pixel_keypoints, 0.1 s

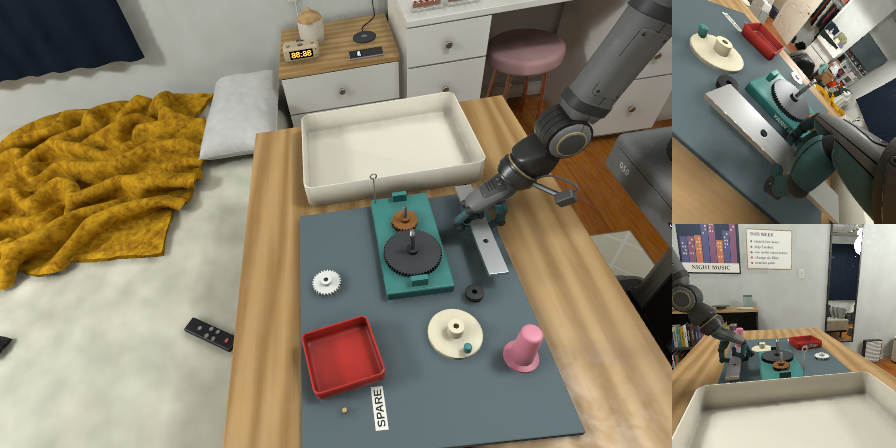R 258 10 740, 14 66 74, -99 14 6, 16, tips 14 19 91, 14 58 91, 5 38 53. Base. Camera 634, -14 -65 -75

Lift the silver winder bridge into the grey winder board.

R653451525649518524638520522t501512495i502487494m500500500 B500500500
